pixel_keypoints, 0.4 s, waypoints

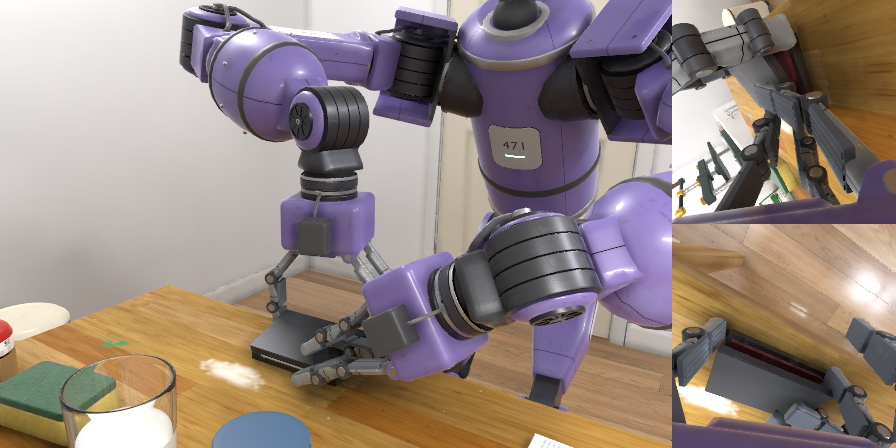R -8 127 670, 0 97 26, 96 8 -28, 111. L -12 134 577, -67 41 62, 39 91 -17, 10. Camera 312, 1 -96 -26

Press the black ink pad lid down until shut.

R492516499435648504552673497 L575640501494717499480670501
